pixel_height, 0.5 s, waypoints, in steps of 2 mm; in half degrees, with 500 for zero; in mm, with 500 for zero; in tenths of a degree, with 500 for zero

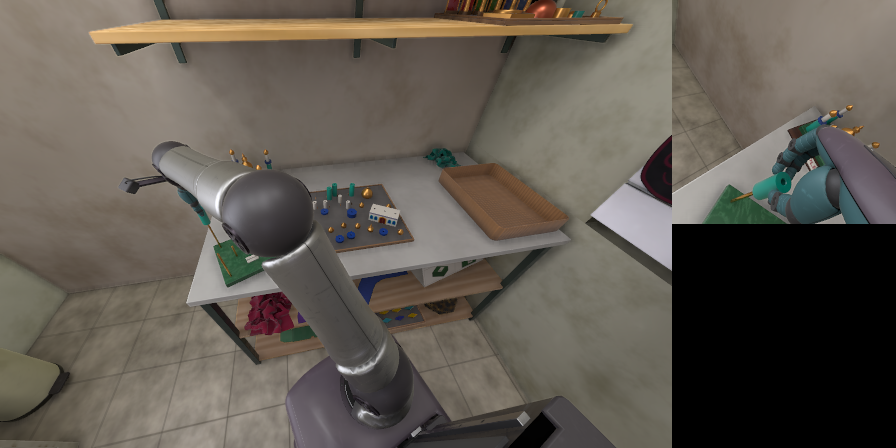R -408 443 506, 1 100 0, -57 0 82, 15, tips 15 32 124, 24 62 125, 6 62 125, -11 43 56, -22 42 51. Base. Camera 1466, 0 71 71, 100 0 0

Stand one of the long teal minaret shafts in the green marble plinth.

R208225476501500500485t501517495i499492498m499491497r500500500l501499501 B500500500
